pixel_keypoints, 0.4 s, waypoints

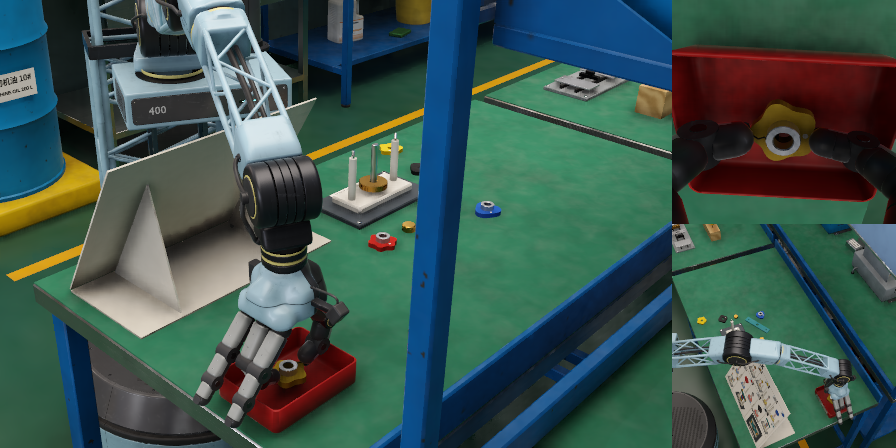R -66 202 1224, 0 87 49, -69 35 -63, 41, tips 0 -35 159, 30 124 158, 0 29 160, -30 125 156. Base. Camera 1640, 2 -88 -47

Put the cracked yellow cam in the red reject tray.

R449623506463718502440740509t500514494i500500500m500476487r500500500 B500500500
